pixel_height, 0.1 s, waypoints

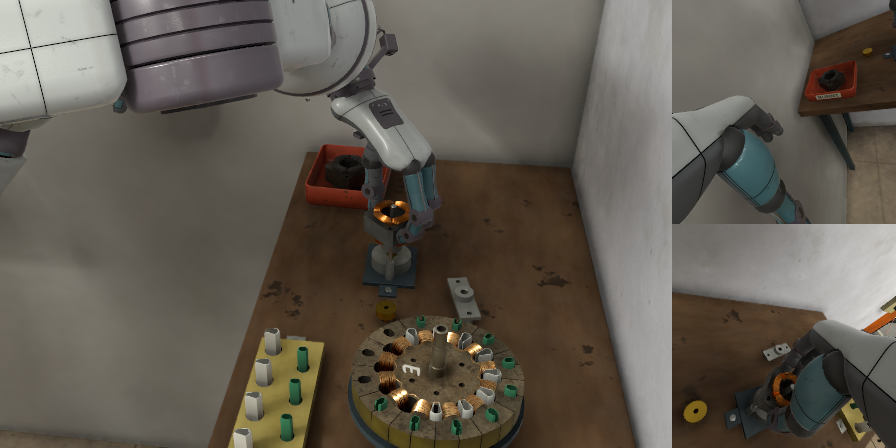R 76 566 854, -2 100 -2, 61 0 -79, 53, tips 22 21 153, 30 94 155, 6 95 154. L -272 515 1124, 0 100 0, -89 0 -45, 119, tips 21 14 152, 30 -130 154, 6 -130 154. Base. Camera 652, 0 56 83, 100 0 0

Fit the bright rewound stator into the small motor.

R393214085500500500486t503530494i500479496m500490498 L164093138 B501500500
